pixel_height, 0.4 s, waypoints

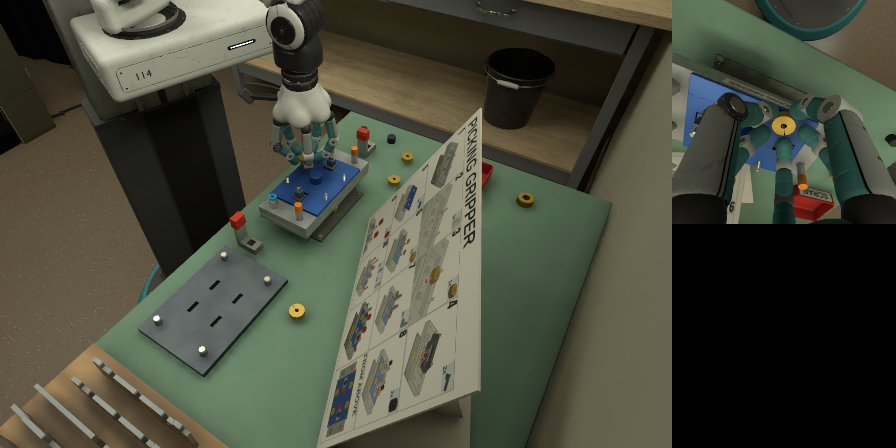R -66 546 691, 0 100 0, 89 0 46, 30, tips 0 -23 146, 22 -7 147, 14 18 146, -14 19 146, -22 -7 147. Base. Camera 636, -1 73 68, 100 2 0

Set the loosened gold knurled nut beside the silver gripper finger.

R305153090500595500501t500499500i500500500m500500500r500500500l500500500
